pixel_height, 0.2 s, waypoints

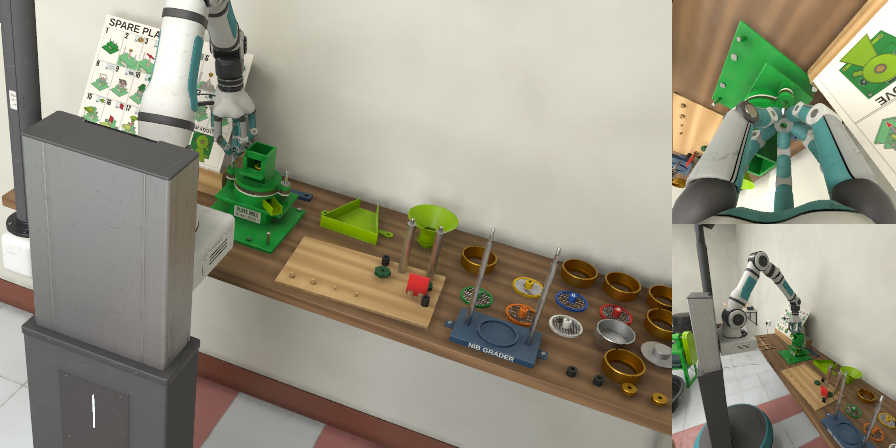R -119 952 1799, 12 99 -5, 62 -4 78, 18, tips 0 -17 146, 16 -5 147, 10 14 146, -10 13 147, -17 -5 147. Base. Camera 1119, 7 53 84, 99 -13 0

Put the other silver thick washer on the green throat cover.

R233149160500500500485t500509496i486502493m492491493r508490493l513504493 B500500500
